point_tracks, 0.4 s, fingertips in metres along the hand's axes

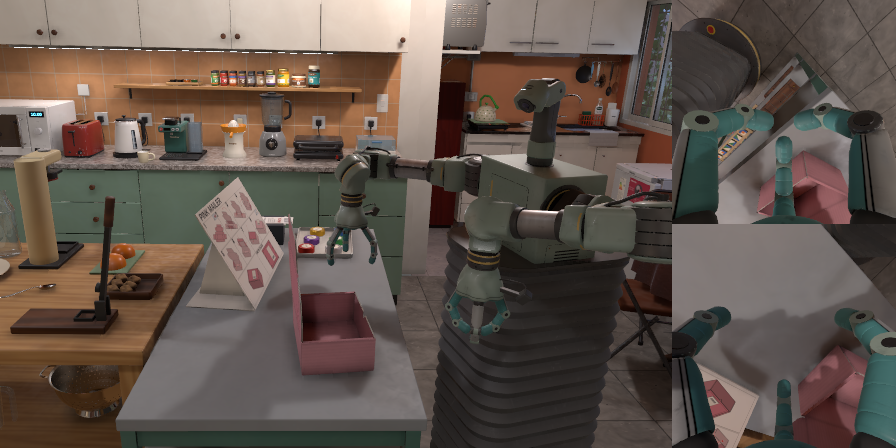R 39 89 1563, -2 95 31, 15 31 -94, 114, tips 0 -66 147, 55 32 147, -56 32 147. L 271 219 1092, -2 95 31, -26 29 -92, 23, tips 0 20 133, 17 -10 133, -17 -10 133. Base. Camera 693, 2 -95 -31
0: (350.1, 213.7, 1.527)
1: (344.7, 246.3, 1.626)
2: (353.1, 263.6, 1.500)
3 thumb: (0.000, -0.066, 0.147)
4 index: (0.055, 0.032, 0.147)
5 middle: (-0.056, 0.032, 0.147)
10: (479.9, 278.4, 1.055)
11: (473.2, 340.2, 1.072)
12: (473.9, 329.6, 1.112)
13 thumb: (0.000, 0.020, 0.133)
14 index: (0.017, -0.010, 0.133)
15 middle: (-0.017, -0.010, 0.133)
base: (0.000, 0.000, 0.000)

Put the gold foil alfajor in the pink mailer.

0: (347.2, 200.5, 1.657)
1: (347.8, 232.5, 1.749)
2: (344.7, 245.1, 1.639)
3 thumb: (0.000, -0.056, 0.147)
4 index: (0.046, 0.027, 0.147)
5 middle: (-0.048, 0.028, 0.147)
10: (479.9, 278.4, 1.055)
11: (473.2, 340.2, 1.071)
12: (473.9, 329.6, 1.112)
13 thumb: (0.000, 0.021, 0.133)
14 index: (0.018, -0.011, 0.133)
15 middle: (-0.017, -0.010, 0.132)
